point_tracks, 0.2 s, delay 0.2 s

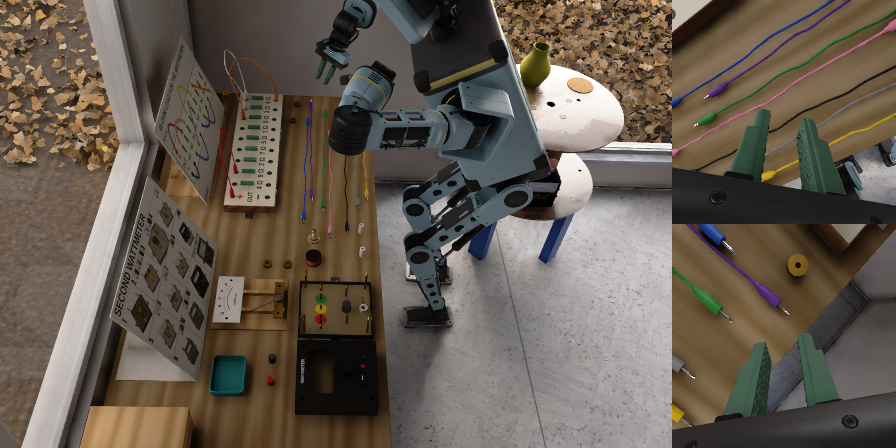R -45 -496 2243, -39 70 60, -79 -59 18, 24. L 34 -277 1961, -42 63 65, 63 -32 71, 24. Base. Camera 1420, 4 -67 -74
0: (335.3, 46.7, 2.171)
1: (326.8, 80.7, 2.239)
2: (316.6, 73.6, 2.247)
10: (364.7, 99.8, 1.883)
11: (350.9, 128.3, 1.977)
12: (341.8, 131.6, 1.946)
base: (0.000, 0.000, 0.000)

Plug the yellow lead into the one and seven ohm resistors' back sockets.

0: (348.0, 56.8, 2.135)
1: (346.4, 84.5, 2.236)
2: (334.4, 79.5, 2.236)
10: (364.9, 111.5, 1.893)
11: (362.2, 148.3, 1.966)
12: (349.6, 149.1, 1.944)
